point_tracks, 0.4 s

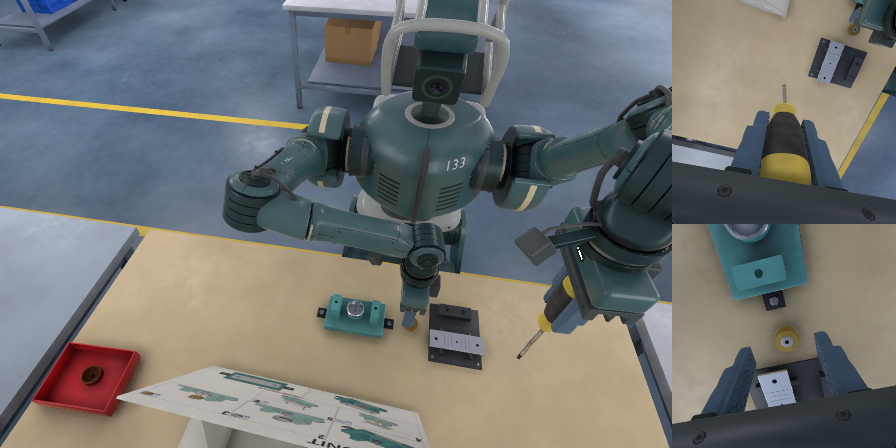R 152 177 807, 0 67 74, 18 -73 66, 56. L 268 103 460, 0 67 74, 13 -74 66, 29. Base. Camera 790, -1 -67 -74
0: (416.3, 274.1, 0.718)
1: (406.1, 323.3, 0.782)
2: (408.2, 291.8, 0.832)
10: (612.3, 246.3, 0.370)
11: (554.0, 291.5, 0.476)
12: (564.4, 327.6, 0.443)
base: (0.000, 0.000, 0.000)

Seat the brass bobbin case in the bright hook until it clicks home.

0: (421.4, 282.9, 0.736)
1: (411.3, 330.3, 0.800)
2: (413.1, 299.1, 0.850)
10: (611.9, 246.2, 0.370)
11: (556.6, 301.5, 0.466)
12: (560.8, 316.3, 0.453)
